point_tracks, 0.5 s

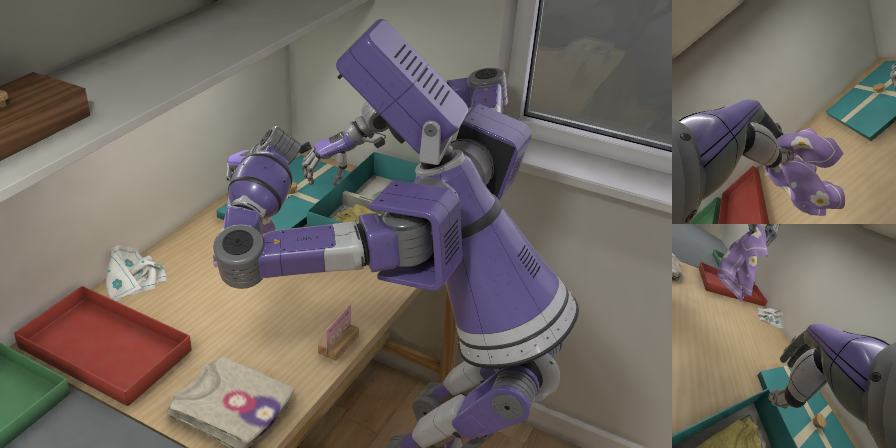R -33 -115 2140, -20 83 51, -96 -8 -25, 48, tips 15 15 124, 21 78 125, 4 78 126, -12 79 121. L -207 -80 1893, -14 74 66, 69 55 -47, 0, tips 16 -39 125, 22 -52 126, 8 -49 126, -13 -47 122. Base. Camera 1281, 0 -83 -55
0: (331.5, 138.6, 2.079)
1: (334.8, 180.3, 2.149)
2: (309.7, 177.9, 2.132)
3: (0.015, 0.015, 0.124)
4: (0.021, 0.078, 0.125)
5: (0.004, 0.078, 0.126)
6: (-0.012, 0.079, 0.121)
10: (249.6, 147.1, 1.814)
11: (248.8, 190.7, 1.889)
12: (243.3, 186.1, 1.898)
13: (0.016, -0.039, 0.125)
14: (0.022, -0.052, 0.126)
15: (0.008, -0.049, 0.126)
16: (-0.013, -0.047, 0.122)
base: (0.000, 0.000, 0.000)

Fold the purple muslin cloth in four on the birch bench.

0: (331.5, 138.6, 2.079)
1: (334.9, 180.3, 2.149)
2: (309.7, 177.8, 2.132)
3: (0.015, 0.015, 0.125)
4: (0.021, 0.078, 0.126)
6: (-0.012, 0.079, 0.122)
10: (255.3, 153.3, 1.810)
11: (255.9, 197.5, 1.882)
12: (251.0, 192.8, 1.893)
13: (0.019, -0.073, 0.107)
14: (0.019, -0.029, 0.115)
15: (0.005, -0.037, 0.119)
